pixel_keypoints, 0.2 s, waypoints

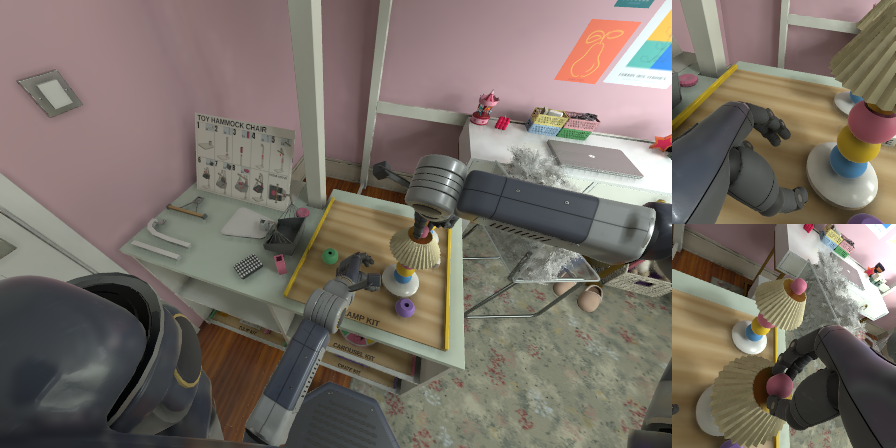R 198 13 548, -1 65 76, 66 -56 50, 21, tips 15 29 124, 24 64 125, 6 65 125, -10 42 56, -22 41 51. L 100 140 664, 64 34 69, 20 79 -58, 58, tips 15 -10 124, 23 -83 126, 6 -83 125, -10 -40 66, -21 -39 59. Base. Camera 678, 1 -66 -75

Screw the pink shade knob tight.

R603447498582511505588502491t501508498i499496499m500495498r500500500l501500500 L509559499540595495531553503t500500500i500501500m500501500r500500500l501500500 B500500500
